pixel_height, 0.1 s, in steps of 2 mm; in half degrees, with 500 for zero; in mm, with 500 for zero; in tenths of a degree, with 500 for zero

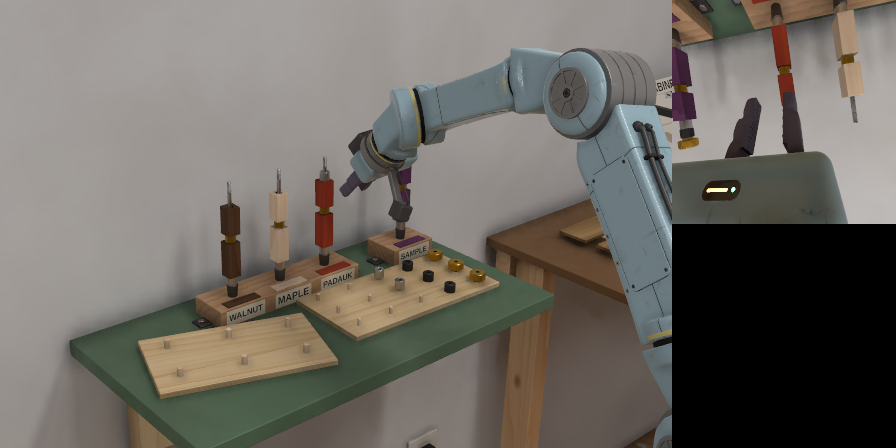R 27 539 1429, -46 74 49, -72 1 -70, 27. Base. Camera 1598, 0 39 92, 100 -1 0

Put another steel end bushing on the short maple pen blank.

R371213510499488499500 B500500500
